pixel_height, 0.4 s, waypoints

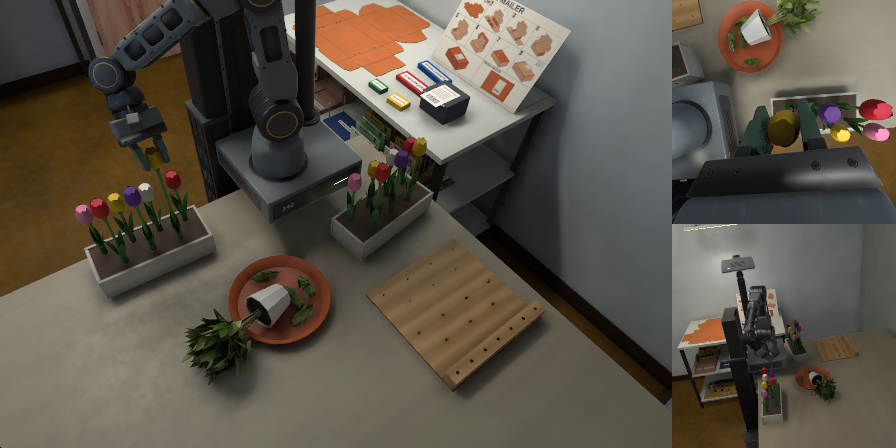R -351 721 758, 35 83 -44, -79 1 -61, 33. Base. Camera 1058, 4 77 64, 100 -5 0

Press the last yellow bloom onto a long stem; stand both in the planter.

R155163330500500500494 B500500500
